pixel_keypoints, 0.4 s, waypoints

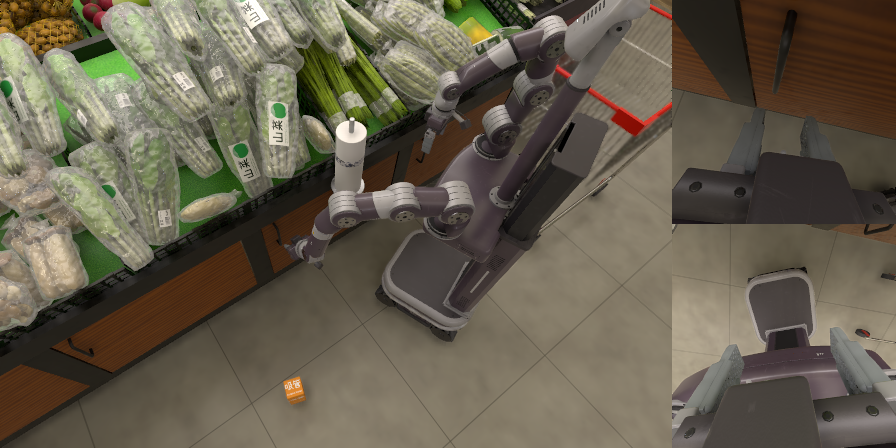R 331 -287 1342, -1 51 86, 56 -71 43, 94. L -170 79 1541, -42 -8 90, 78 -54 32, 40. Camera 1980, 2 -51 -86

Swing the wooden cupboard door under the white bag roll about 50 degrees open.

R604333500588389500603358500 L451523546
